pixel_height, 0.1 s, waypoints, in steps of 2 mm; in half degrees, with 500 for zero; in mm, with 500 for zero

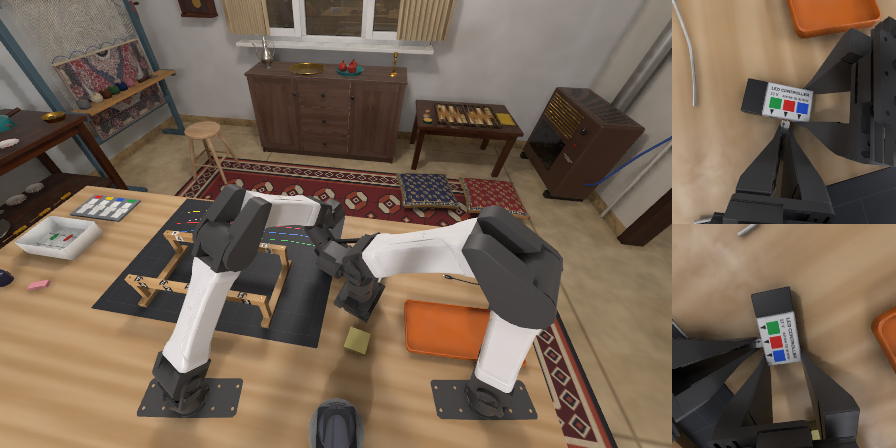R 84 633 386, 7 98 19, 86 4 -52, 40. L 63 634 425, 48 83 -28, -53 2 -85, 9. Camera 1508, 0 71 71, 100 0 0

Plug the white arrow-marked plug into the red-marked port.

R366288437501501501490 L358276437499500501491
